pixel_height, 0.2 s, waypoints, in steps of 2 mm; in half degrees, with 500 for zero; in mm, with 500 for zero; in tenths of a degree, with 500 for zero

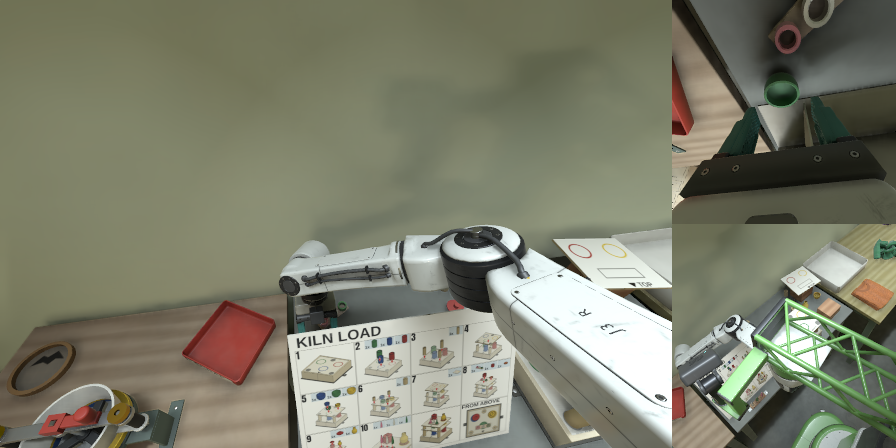R -45 649 293, 6 94 -34, 99 0 16, 70. Base. Camera 1481, 0 67 75, 100 0 0

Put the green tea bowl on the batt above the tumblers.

R318336409 B500500500
